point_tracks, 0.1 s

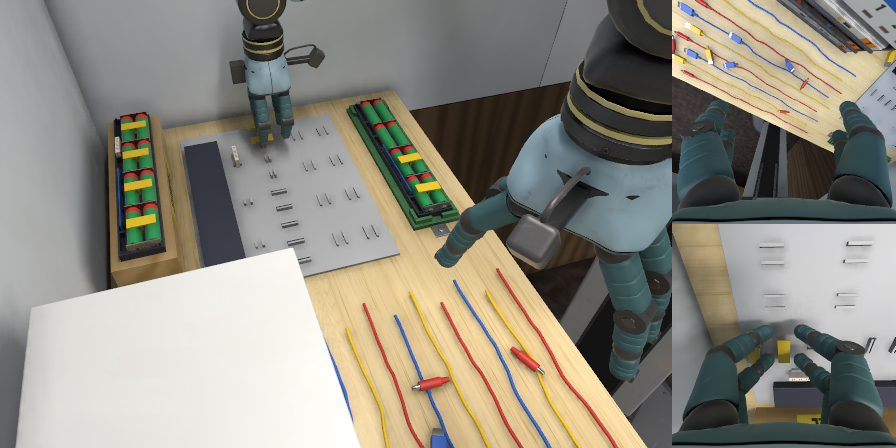R -107 -163 867, 0 69 73, 29 70 -66, 21, tips 18 -19 131, 19 19 131, -19 19 131, -19 -19 131. L 144 44 363, 0 69 73, -73 -49 47, 112, tips 19 66 131, 19 -66 131, -19 -66 131, -19 66 131. Base. Camera 561, 0 -69 -73
0: (264.1, 59.1, 0.780)
1: (268.4, 118.1, 0.881)
2: (273.6, 132.3, 0.854)
3: (0.018, -0.019, 0.131)
4: (0.019, 0.019, 0.131)
5: (-0.019, 0.019, 0.131)
6: (-0.019, -0.019, 0.131)
10: (607.6, 149.6, 0.276)
11: (461.9, 237.8, 0.394)
12: (637.0, 342.3, 0.333)
13: (0.019, 0.066, 0.131)
14: (0.019, -0.066, 0.131)
15: (-0.019, -0.066, 0.131)
16: (-0.019, 0.066, 0.131)
base: (0.000, 0.000, 0.000)

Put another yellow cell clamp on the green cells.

0: (264.9, 66.7, 0.789)
1: (269.0, 124.3, 0.889)
2: (274.1, 138.7, 0.862)
6: (-0.019, -0.020, 0.132)
10: (607.5, 149.7, 0.276)
11: (461.8, 237.9, 0.394)
12: (636.9, 342.4, 0.332)
